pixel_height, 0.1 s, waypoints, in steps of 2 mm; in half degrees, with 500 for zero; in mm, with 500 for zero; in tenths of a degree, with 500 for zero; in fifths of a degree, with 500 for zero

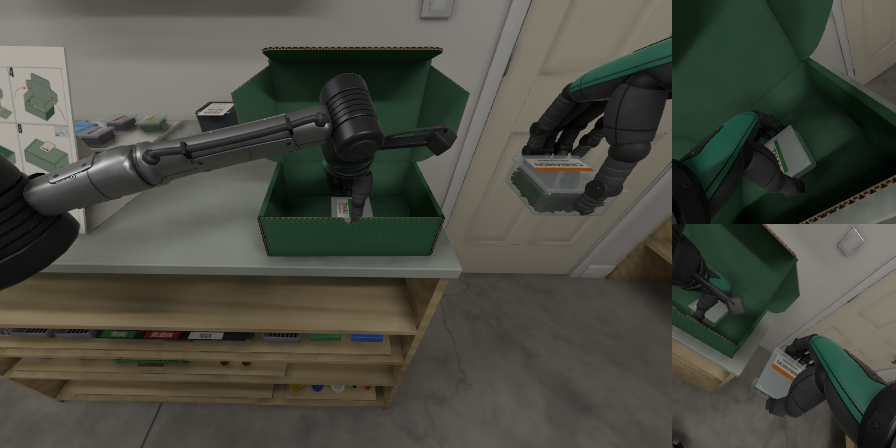R 235 137 235, 0 100 -1, 1 1 100, 66, tips 15 6 125, 21 88 125, 4 88 125, -13 87 122, -27 87 110. L 33 279 366, 0 100 0, -4 0 -100, 83, tips 15 2 125, 21 -96 126, 4 -96 125, -13 -96 121, -28 -97 106. Base. Head 0 24. Camera 1172, 0 65 76, 100 0 0

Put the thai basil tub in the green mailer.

R558177518500501500486t500514499i500492500m500496500r500498500l500500500 L354187472500500500499t500500500i500501500m500501500r500500500l500500500 B500500500 E501500
